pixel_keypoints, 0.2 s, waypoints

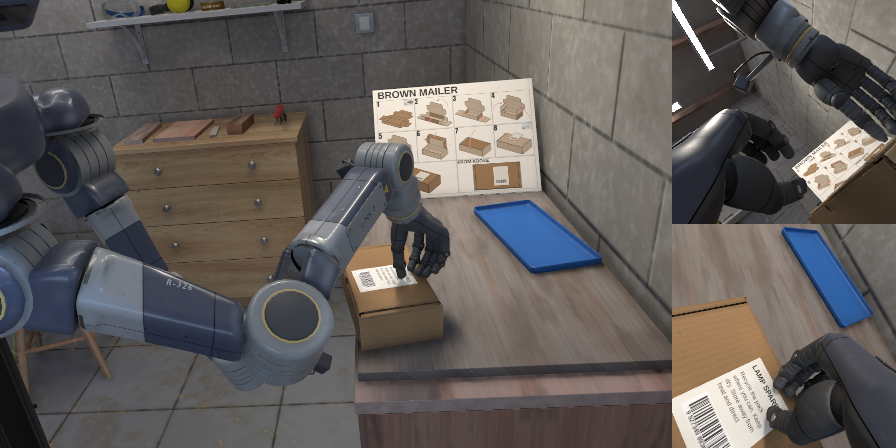R 124 76 944, -8 92 39, 73 -22 65, 18, tips 15 31 124, 21 63 125, 4 64 127, -13 62 122, -28 65 109. L -2 67 929, 43 -11 89, -24 94 23, 28, tips 22 -32 125, 23 -71 125, 4 -80 125, -13 -81 122, -28 -82 109. Base. Camera 1390, -9 -91 -41

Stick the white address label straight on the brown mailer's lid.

R578459518560559515576549518t500500500i500499500m500504501r500500500l500500500 L435567519469565516475531517t499496499i499500500m500500500r500500500l500500500 B500500500
